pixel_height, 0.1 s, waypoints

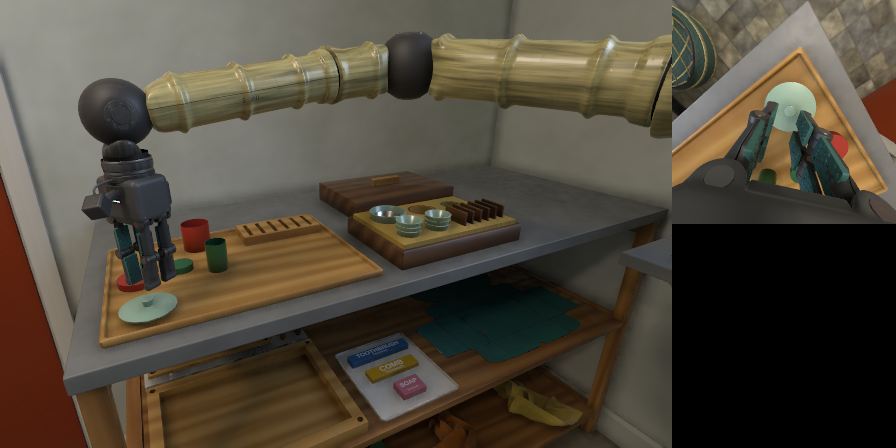R -285 275 530, 1 100 0, -89 1 45, 28. Camera 349, 0 36 93, 100 1 0

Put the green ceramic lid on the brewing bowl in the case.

R140276065500502501500
